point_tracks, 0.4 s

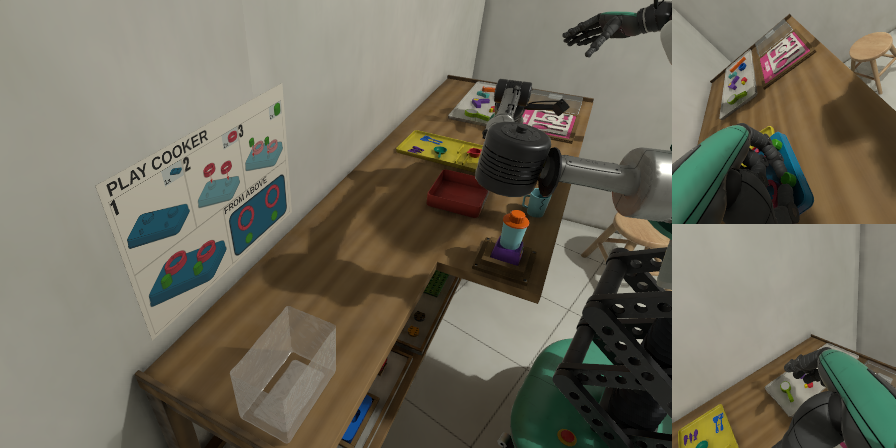R 629 -467 1204, -76 53 37, -10 -67 74, 96, tips 15 -12 123, 21 106 124, 4 106 125, -13 107 122, -28 104 102. L 431 -177 1172, 1 80 59, -38 55 -74, 2, tips 18 -34 106, 19 -57 108, 7 -45 62, -10 -43 55, -22 -43 50. Base. Camera 650, 0 -80 -60
0: (623.5, 10.6, 1.159)
1: (588.7, 51.7, 1.161)
2: (567.0, 34.7, 1.247)
3: (0.015, -0.012, 0.123)
4: (0.021, 0.106, 0.124)
5: (0.004, 0.106, 0.125)
6: (-0.013, 0.107, 0.122)
7: (-0.028, 0.104, 0.102)
10: (516.1, 107.7, 1.101)
11: (505.2, 154.8, 1.164)
12: (506.2, 151.0, 1.180)
13: (0.018, -0.034, 0.106)
14: (0.019, -0.057, 0.108)
15: (0.007, -0.045, 0.062)
16: (-0.010, -0.043, 0.055)
17: (-0.022, -0.043, 0.050)
base: (0.000, 0.000, 0.000)

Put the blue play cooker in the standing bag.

0: (623.8, 10.6, 1.159)
1: (588.9, 51.6, 1.161)
2: (567.3, 34.6, 1.247)
10: (516.2, 107.6, 1.101)
11: (505.4, 154.6, 1.165)
12: (506.3, 151.1, 1.179)
13: (0.019, -0.042, 0.101)
14: (0.020, -0.048, 0.103)
16: (-0.010, -0.044, 0.055)
17: (-0.022, -0.042, 0.051)
base: (0.014, -0.005, 0.032)
